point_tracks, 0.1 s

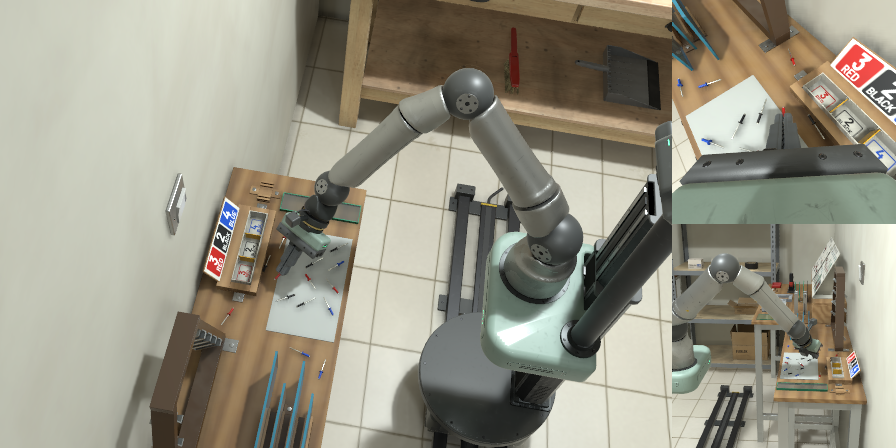R -119 101 1812, -50 80 34, -75 -59 30, 1. Camera 1659, 6 -51 -86
0: (308.1, 225.1, 1.772)
1: (285.8, 270.3, 1.809)
2: (279.1, 264.6, 1.815)

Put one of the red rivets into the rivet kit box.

0: (281.2, 214.9, 1.769)
1: (267.3, 264.3, 1.802)
2: (259.6, 260.6, 1.805)
